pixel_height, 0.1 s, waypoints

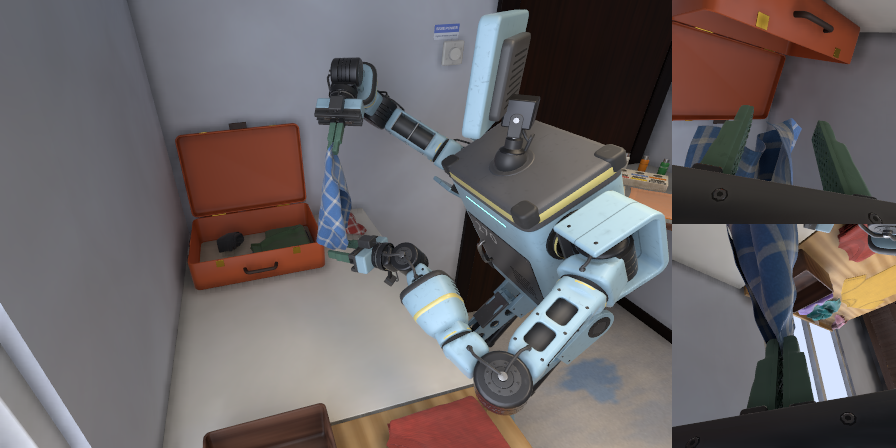R -17 296 866, -19 70 -68, 96 0 -27, 2. L -10 565 841, -78 21 59, -60 0 -80, 52. Base. Camera 773, -2 50 86, 100 3 0

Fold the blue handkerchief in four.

R333148477500499500498 L339248208500501500460 B500500500
